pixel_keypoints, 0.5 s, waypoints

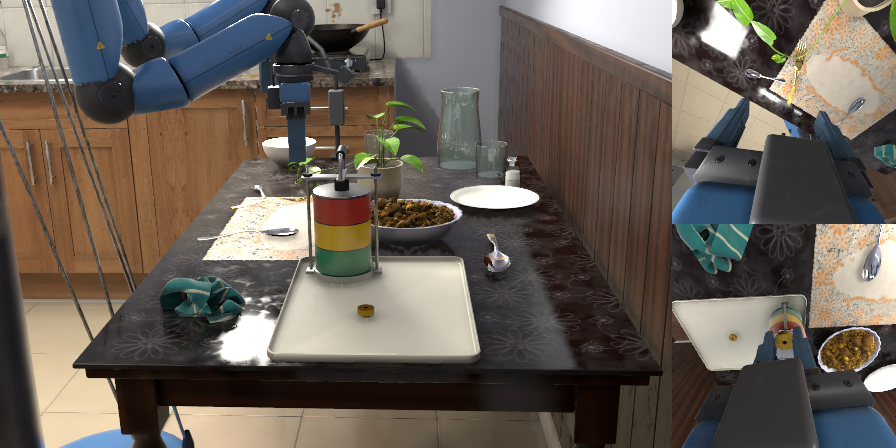R -66 -122 1419, 3 96 29, -5 -29 96, 26. L -148 -310 1915, 3 96 29, 32 27 -91, 94. Base. Camera 525, -3 -96 -29

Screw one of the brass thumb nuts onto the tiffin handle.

R463290501466397510466392493 L433220500 B499500500
